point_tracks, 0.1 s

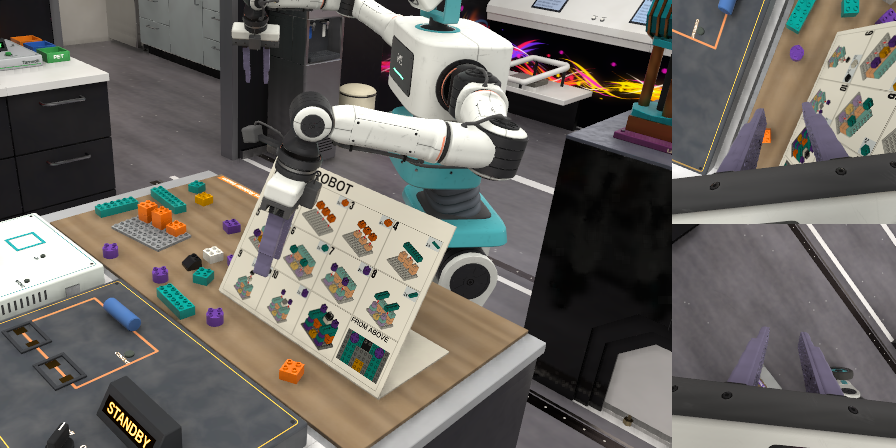R -232 -429 2039, -6 69 72, 100 5 3, 41. L -111 58 1141, -29 83 48, 24 -42 87, 50. Base. Camera 748, 6 -89 -44
0: (255.2, 40.7, 1.952)
1: (245.8, 76.0, 2.038)
2: (266.4, 77.3, 2.040)
10: (286.2, 196.1, 1.084)
11: (274.4, 248.4, 1.172)
12: (260.4, 268.2, 1.110)
base: (0.000, 0.000, 0.000)

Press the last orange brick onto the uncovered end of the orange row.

0: (255.2, 40.8, 1.952)
1: (245.7, 76.0, 2.037)
2: (266.4, 77.3, 2.039)
10: (299.0, 222.4, 1.059)
11: (288.6, 274.2, 1.148)
12: (272.4, 295.3, 1.087)
